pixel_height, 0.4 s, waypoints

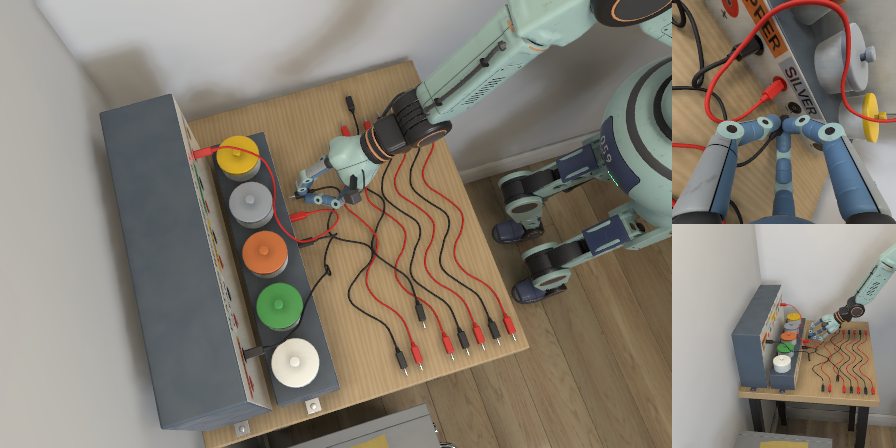R -72 977 408, -74 63 -21, -54 -39 75, 7, tips 0 -13 146, 6 3 143, -13 7 146. Camera 1026, -2 94 33, 100 2 0

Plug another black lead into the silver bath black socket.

R299191050500500500493t500505498i501500501m504494497
